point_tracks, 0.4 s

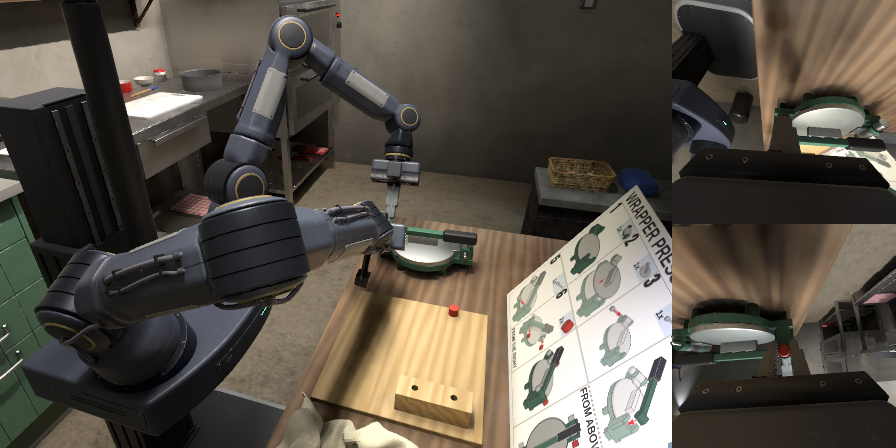R 98 31 925, 22 11 97, -97 -12 23, 17. L 128 -25 1017, -14 99 -8, 97 12 -23, 0. Base. Camera 562, -1 -87 -50
0: (373.8, 232.5, 0.808)
1: (389.7, 238.8, 0.920)
2: (372.6, 236.6, 0.929)
10: (396.1, 162.0, 1.026)
11: (393.8, 212.6, 1.014)
12: (385.3, 211.6, 1.019)
base: (0.000, 0.000, 0.000)

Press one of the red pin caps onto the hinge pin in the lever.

0: (373.1, 233.4, 0.805)
1: (392.1, 240.1, 0.915)
2: (368.9, 237.1, 0.927)
10: (395.9, 162.0, 1.025)
11: (393.7, 212.6, 1.014)
12: (385.2, 211.6, 1.018)
